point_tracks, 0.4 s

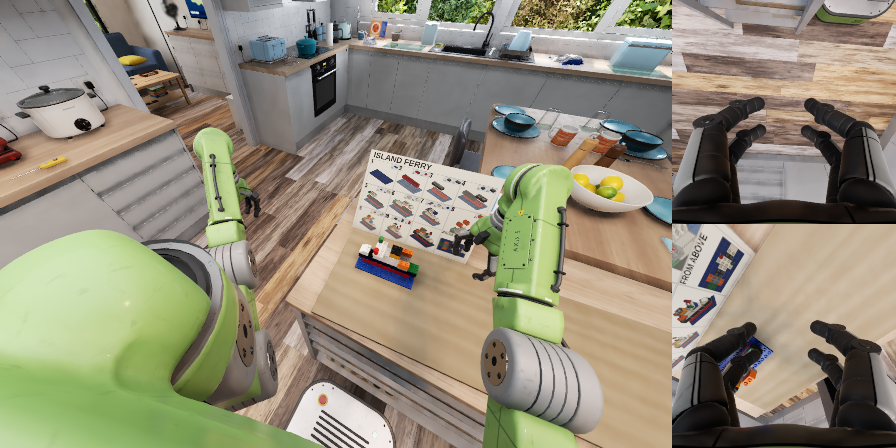R 361 99 595, -1 66 75, 34 71 -62, 59, tips 18 -38 147, 18 38 147, -18 37 146, -18 -38 147. L -295 -18 728, 0 66 75, -42 68 -60, 43, tips 18 30 146, 18 -29 146, -18 -30 146, -18 30 147. Base. Camera 679, 0 -66 -75
0: (495.8, 231.6, 0.505)
1: (460.8, 248.5, 0.620)
2: (482.1, 272.8, 0.571)
3: (0.018, -0.038, 0.147)
4: (0.018, 0.038, 0.147)
5: (-0.018, 0.037, 0.146)
6: (-0.018, -0.038, 0.147)
10: (231.4, 188.8, 0.638)
11: (237.6, 224.2, 0.709)
12: (250.6, 211.3, 0.747)
13: (0.018, 0.030, 0.146)
14: (0.018, -0.029, 0.146)
15: (-0.018, -0.030, 0.146)
16: (-0.018, 0.030, 0.147)
base: (0.000, 0.000, 0.000)

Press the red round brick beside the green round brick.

0: (526.3, 237.2, 0.495)
1: (485.2, 253.4, 0.610)
2: (509.4, 278.7, 0.560)
5: (-0.018, 0.038, 0.146)
10: (231.4, 188.9, 0.638)
11: (237.6, 224.3, 0.709)
12: (250.6, 211.3, 0.747)
14: (0.018, -0.030, 0.146)
15: (-0.018, -0.029, 0.146)
16: (-0.018, 0.030, 0.146)
